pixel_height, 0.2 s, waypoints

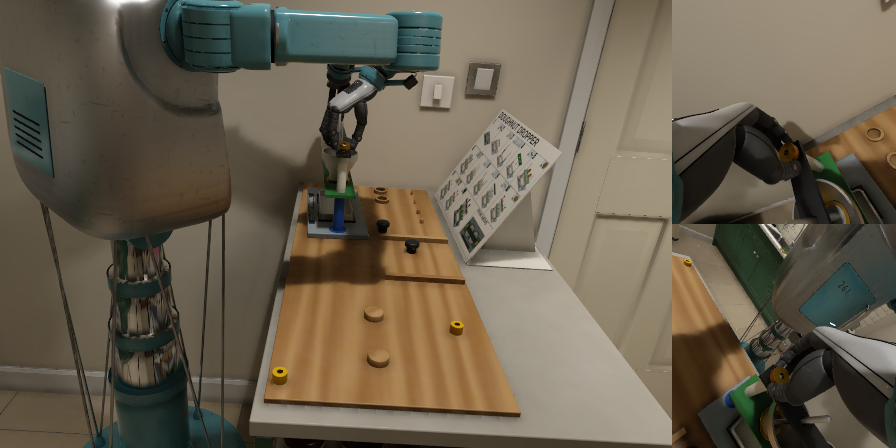R 38 305 1108, 0 100 0, -93 0 -37, 22, tips 15 27 124, 21 64 125, 4 64 126. L 25 306 1361, 0 100 -1, 20 -1 -98, 23, tips 15 -25 124, 21 -63 125, 4 -62 125. Base. Camera 532, 3 41 91, 100 -7 0

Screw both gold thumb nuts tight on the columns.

R343143227500550499486t501510497i500492498m500496498 L337117227501532500484t501486497i499510497m500506498 B500500500
